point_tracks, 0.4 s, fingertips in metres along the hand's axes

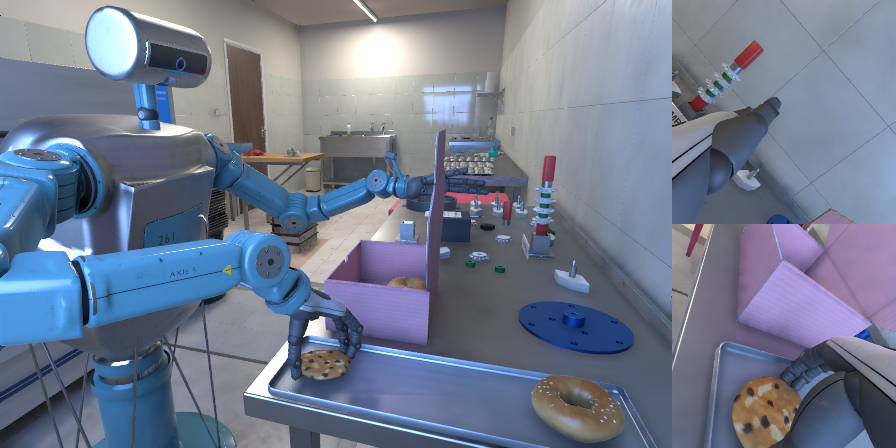R -21 209 612, 3 97 26, 80 -18 58, 79, tips 15 1 124, 21 94 125, 4 95 125. L 287 -85 948, 31 22 -92, -95 3 -31, 30, tips 56 -104 74, 27 -144 97, 4 -153 102. Base. Camera 380, -2 -97 -26
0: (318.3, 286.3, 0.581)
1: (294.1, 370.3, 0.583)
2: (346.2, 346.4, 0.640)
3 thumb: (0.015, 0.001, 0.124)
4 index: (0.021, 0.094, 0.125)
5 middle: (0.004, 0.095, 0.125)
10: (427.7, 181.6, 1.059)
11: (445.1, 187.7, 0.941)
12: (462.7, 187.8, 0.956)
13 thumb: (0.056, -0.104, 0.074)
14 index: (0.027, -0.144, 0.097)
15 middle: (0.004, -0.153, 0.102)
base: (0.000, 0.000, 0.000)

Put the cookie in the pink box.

0: (318.1, 277.8, 0.578)
1: (297.9, 360.4, 0.584)
2: (342.6, 340.6, 0.633)
3 thumb: (0.015, 0.009, 0.125)
4 index: (0.021, 0.090, 0.126)
5 middle: (0.004, 0.092, 0.125)
10: (427.7, 181.7, 1.059)
11: (445.0, 187.8, 0.941)
12: (462.8, 187.9, 0.956)
